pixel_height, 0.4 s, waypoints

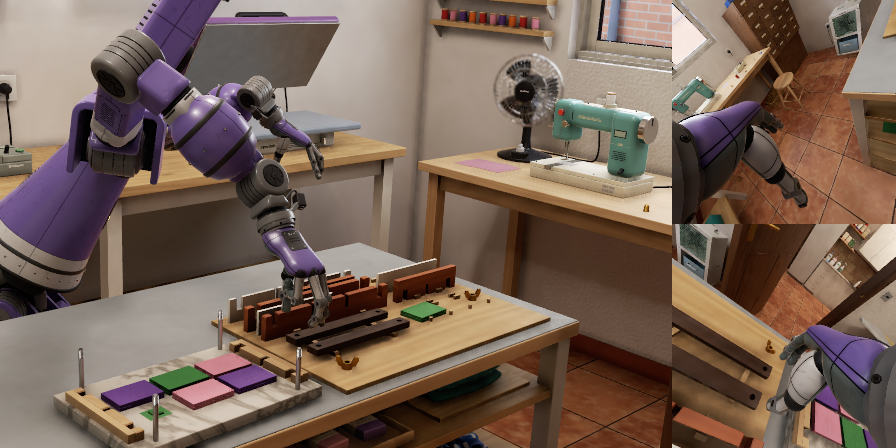R -31 570 1493, -2 100 -2, 65 0 -76, 63, tips 15 8 124, 24 86 126, 7 86 125, -10 40 66. L -79 533 2353, 0 100 0, -99 0 -10, 96, tips 15 12 123, 21 -106 124, 4 -106 125, -13 -107 122. Base. Camera 654, 1 27 96, 100 -4 0

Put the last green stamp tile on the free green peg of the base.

R373294078501493499501t500500500i499500499m500500500r500500500 L294173121500500500500 B500500500
